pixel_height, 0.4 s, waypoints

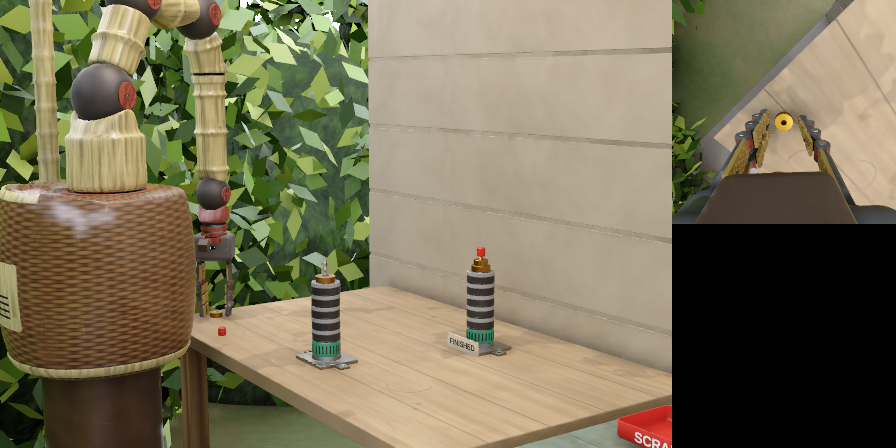R -296 557 2317, 0 100 -1, 99 0 -14, 46. Base. Camera 581, 0 15 99, 100 1 0

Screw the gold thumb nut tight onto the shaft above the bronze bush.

R215306024500500500479 B500500500
